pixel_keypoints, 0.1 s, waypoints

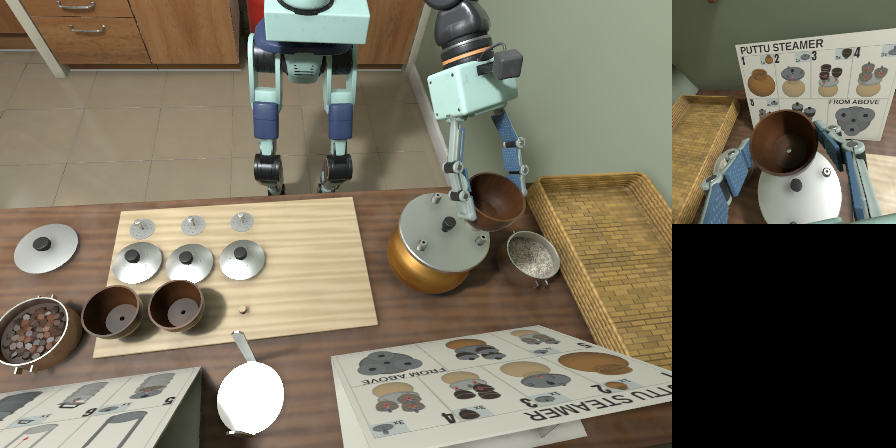R 223 -40 518, 28 92 26, -88 35 -32, 85. Camera 684, 9 -52 -85

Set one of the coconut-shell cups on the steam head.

R646331504684438503639473508
